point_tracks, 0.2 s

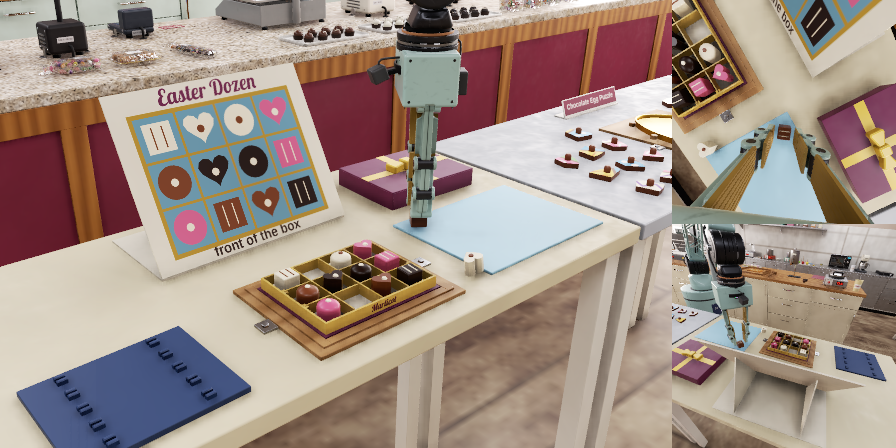R 134 -44 1151, 0 91 43, -3 -43 90, 38. Base. Camera 503, 0 -91 -42
0: (422.1, 123.7, 1.100)
1: (420.9, 202.9, 1.125)
2: (416.2, 188.7, 1.178)
base: (0.000, 0.000, 0.000)

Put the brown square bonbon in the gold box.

0: (422.1, 128.3, 1.103)
1: (420.7, 207.2, 1.128)
2: (416.0, 192.9, 1.181)
